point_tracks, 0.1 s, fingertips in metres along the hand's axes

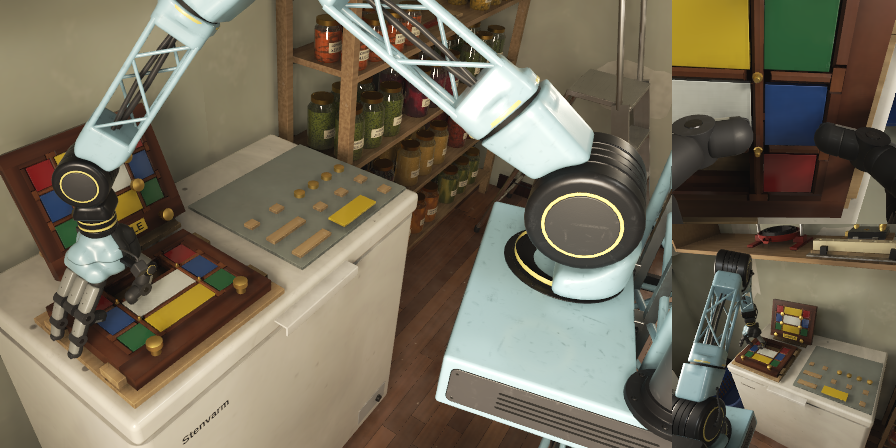R -392 152 1028, -5 83 56, -61 42 -67, 42, tips 0 -34 159, 30 101 174, 0 31 161, -30 97 176. Base. Camera 1649, 4 -81 -58
0: (104.0, 254.5, 0.960)
1: (130.3, 299.1, 1.048)
2: (100.4, 316.9, 1.007)
3 thumb: (0.000, -0.034, 0.159)
4 index: (0.030, 0.101, 0.174)
5 middle: (0.000, 0.031, 0.161)
6 ring: (-0.030, 0.097, 0.176)
base: (0.000, 0.000, 0.000)

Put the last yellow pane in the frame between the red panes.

0: (127.2, 235.2, 0.974)
1: (153.2, 280.4, 1.064)
2: (120.2, 298.0, 1.020)
3 thumb: (0.000, -0.037, 0.158)
4 index: (0.030, 0.115, 0.165)
5 middle: (0.000, 0.035, 0.161)
6 ring: (-0.030, 0.118, 0.163)
